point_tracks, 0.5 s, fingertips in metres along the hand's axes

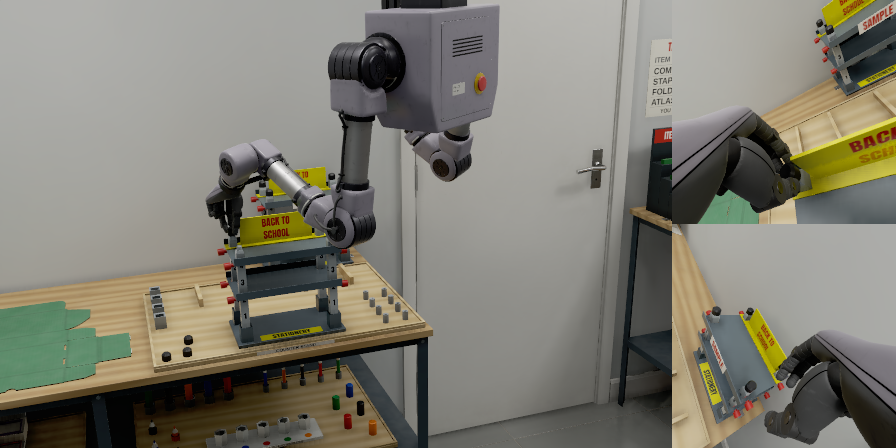R 68 -256 2364, 4 95 31, -76 -17 63, 38, tips 15 20 124, 23 73 125, 5 73 126, -11 40 66, -27 38 59. L -265 10 1985, 4 95 32, 52 25 -81, 15, tips 16 -30 124, 22 -60 125, 5 -59 125, -12 -44 55, -28 -40 51. Base. Camera 1738, -4 -95 -31
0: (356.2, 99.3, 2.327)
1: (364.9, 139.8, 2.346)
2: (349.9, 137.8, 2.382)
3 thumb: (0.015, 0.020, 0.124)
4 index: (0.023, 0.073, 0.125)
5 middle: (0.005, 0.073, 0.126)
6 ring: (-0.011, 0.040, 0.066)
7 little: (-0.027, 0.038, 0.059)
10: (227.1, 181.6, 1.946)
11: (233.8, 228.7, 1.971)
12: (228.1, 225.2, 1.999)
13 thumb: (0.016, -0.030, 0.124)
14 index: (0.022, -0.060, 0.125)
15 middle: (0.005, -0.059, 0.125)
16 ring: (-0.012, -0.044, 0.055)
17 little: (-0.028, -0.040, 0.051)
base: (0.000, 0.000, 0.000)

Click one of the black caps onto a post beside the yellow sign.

0: (356.2, 99.3, 2.327)
1: (364.8, 139.8, 2.346)
2: (349.8, 137.8, 2.382)
5 middle: (0.005, 0.073, 0.125)
6 ring: (-0.012, 0.041, 0.065)
7 little: (-0.027, 0.037, 0.059)
10: (228.2, 185.6, 1.948)
11: (233.7, 231.9, 1.978)
12: (230.4, 229.9, 1.994)
13 thumb: (0.021, -0.069, 0.104)
14 index: (0.020, -0.036, 0.115)
15 middle: (0.005, -0.040, 0.114)
16 ring: (-0.012, -0.043, 0.056)
17 little: (-0.027, -0.039, 0.052)
